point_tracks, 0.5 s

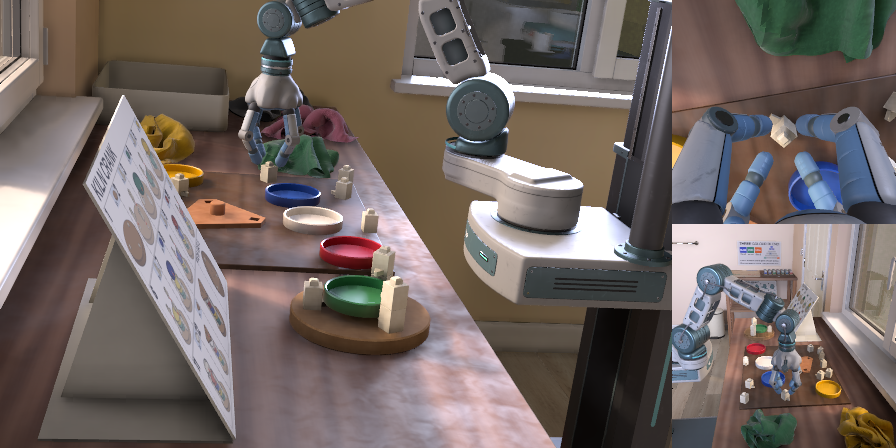R -128 -137 1831, -9 95 31, 66 29 -69, 43, tips 0 -31 157, 31 0 158, 0 31 158, -31 0 157. Camera 509, 9 -95 -31
0: (273.7, 92.4, 1.794)
1: (259.6, 149.3, 1.853)
2: (279.5, 157.0, 1.810)
3: (0.000, -0.031, 0.157)
4: (0.031, 0.000, 0.158)
5: (0.000, 0.031, 0.158)
6: (-0.031, 0.000, 0.157)

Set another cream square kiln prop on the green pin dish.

0: (273.0, 104.8, 1.802)
1: (261.6, 162.1, 1.855)
2: (275.9, 167.9, 1.823)
3: (0.000, -0.021, 0.157)
4: (0.022, 0.000, 0.158)
5: (0.000, 0.022, 0.158)
6: (-0.022, 0.000, 0.157)
